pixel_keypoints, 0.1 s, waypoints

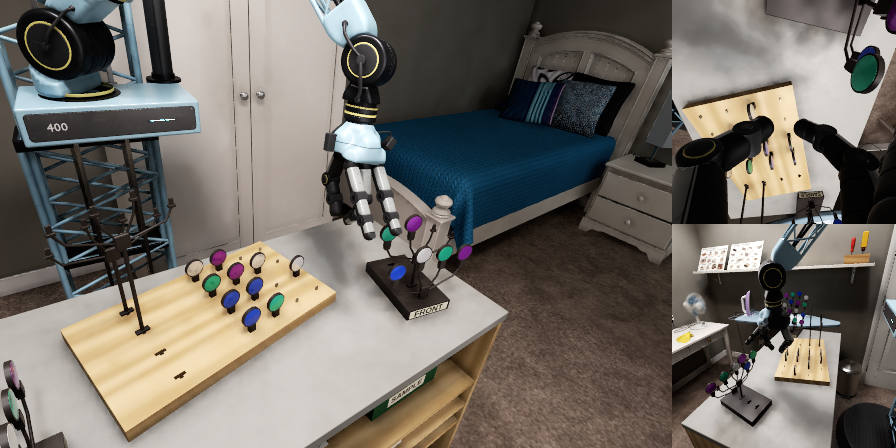R 14 -27 772, -16 91 38, 55 40 -73, 21, tips 0 -23 175, 30 122 160, 0 21 178, -30 120 161. Base. Camera 573, 9 -86 -51

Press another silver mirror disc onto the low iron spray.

R492407525476487522490499521t500499500i500504496m500500500r500504496 B500500500
